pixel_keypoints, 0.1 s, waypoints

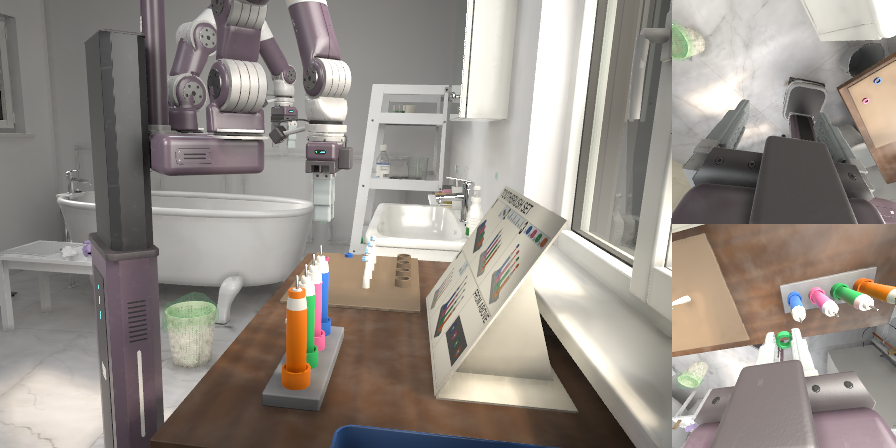R -21 -19 859, -3 98 20, -15 19 -97, 23. L -176 -266 1655, -3 98 18, 56 17 -81, 94. Base. Camera 370, 3 -98 -19

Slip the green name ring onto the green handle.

R481379372481494374476500374 L447326500455381500439379500 B500500500
